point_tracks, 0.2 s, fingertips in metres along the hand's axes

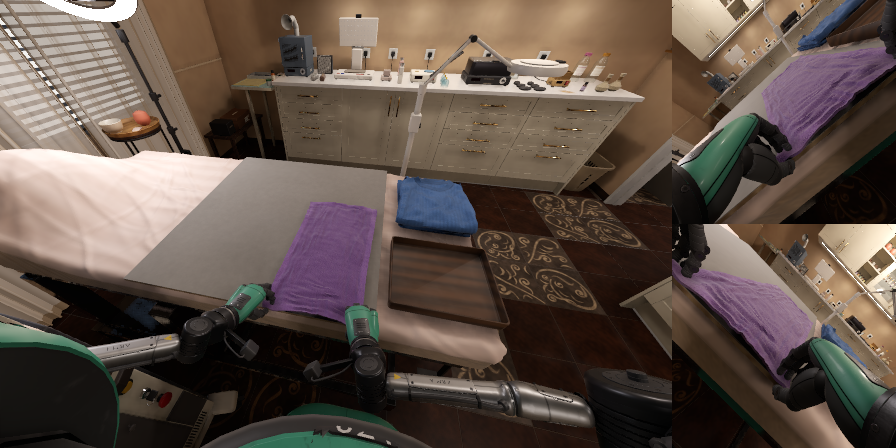R 46 268 594, 4 48 87, -5 -87 49, 15, tips 15 32 124, 21 62 125, 4 62 125, -13 60 122, -28 61 110. L -195 232 634, 12 49 86, -35 83 -43, 16, tips 15 -34 124, 21 -61 126, 4 -68 125, -12 -59 122, -28 -61 109. Base. Head 10 42. Camera 1402, -1 -72 -70
0: (353.6, 319.2, 0.489)
1: (352.9, 331.5, 0.586)
2: (351.7, 317.0, 0.603)
3 thumb: (0.015, 0.032, 0.124)
4 index: (0.021, 0.062, 0.125)
5 middle: (0.004, 0.062, 0.125)
6 ring: (-0.013, 0.060, 0.122)
7 little: (-0.028, 0.061, 0.110)
10: (246.8, 296.1, 0.530)
11: (263.1, 311.5, 0.626)
12: (269.2, 298.9, 0.641)
13 thumb: (0.015, -0.034, 0.124)
14 index: (0.021, -0.061, 0.126)
15 middle: (0.004, -0.068, 0.125)
16 ring: (-0.012, -0.059, 0.122)
17 little: (-0.028, -0.061, 0.109)
base: (0.000, 0.000, 0.000)
head: (0.175, 0.734)

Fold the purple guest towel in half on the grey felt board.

0: (353.3, 310.1, 0.500)
1: (353.1, 327.3, 0.589)
2: (352.2, 316.7, 0.605)
3 thumb: (0.015, 0.037, 0.124)
4 index: (0.021, 0.057, 0.125)
5 middle: (0.004, 0.057, 0.125)
6 ring: (-0.013, 0.055, 0.122)
7 little: (-0.028, 0.056, 0.110)
10: (250.5, 289.0, 0.540)
11: (263.6, 309.2, 0.628)
12: (269.6, 298.1, 0.645)
13 thumb: (0.015, -0.036, 0.123)
14 index: (0.021, -0.060, 0.125)
16 ring: (-0.012, -0.059, 0.121)
17 little: (-0.027, -0.061, 0.109)
